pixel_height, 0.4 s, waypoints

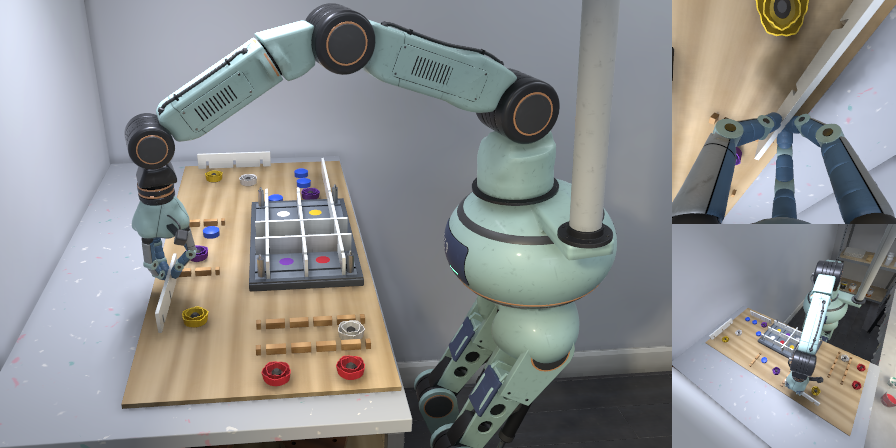R -300 625 1050, -1 100 5, -100 0 -8, 0, tips 0 -11 145, 3 4 145, -6 4 145. Base. Camera 685, 0 45 89, 100 0 0

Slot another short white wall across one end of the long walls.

R166262077500500500557t500540466i461475443m541475447 B500500500
